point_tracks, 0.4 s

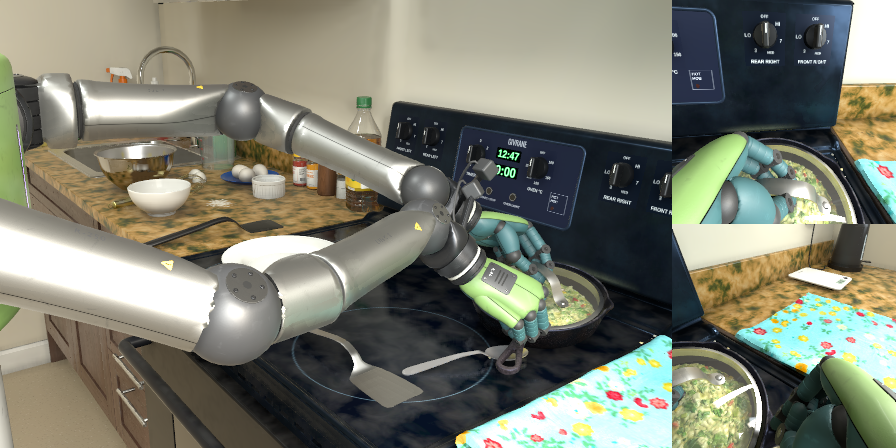R 268 144 949, 33 68 65, 79 18 -58, 0, tips 21 44 80, 18 45 124, 6 43 74, -10 40 66, -22 39 60. L 310 82 1031, 48 86 -18, -72 27 -64, 0, tips 16 -46 122, 25 -55 124, 6 -45 122, -10 -43 56, -22 -42 51. Camera 468, 0 -96 -30
0: (512.3, 271.1, 0.871)
1: (518.8, 323.7, 0.955)
2: (532.4, 327.5, 0.944)
3: (0.021, 0.044, 0.080)
4: (0.018, 0.045, 0.124)
5: (0.006, 0.043, 0.074)
6: (-0.010, 0.040, 0.066)
7: (-0.022, 0.039, 0.060)
10: (496.5, 209.3, 1.053)
11: (534.3, 278.6, 1.025)
12: (541.2, 274.3, 1.038)
13: (0.016, -0.046, 0.122)
14: (0.025, -0.055, 0.124)
15: (0.006, -0.045, 0.122)
16: (-0.010, -0.043, 0.056)
17: (-0.022, -0.042, 0.051)

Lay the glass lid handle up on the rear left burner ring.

0: (509.3, 282.3, 0.870)
1: (515.5, 334.4, 0.954)
2: (529.1, 338.4, 0.942)
3: (0.021, 0.045, 0.080)
4: (0.017, 0.049, 0.124)
10: (495.9, 200.2, 1.024)
11: (533.4, 271.8, 1.009)
12: (540.6, 266.4, 1.021)
13: (0.021, -0.078, 0.102)
14: (0.021, -0.040, 0.117)
15: (0.004, -0.032, 0.114)
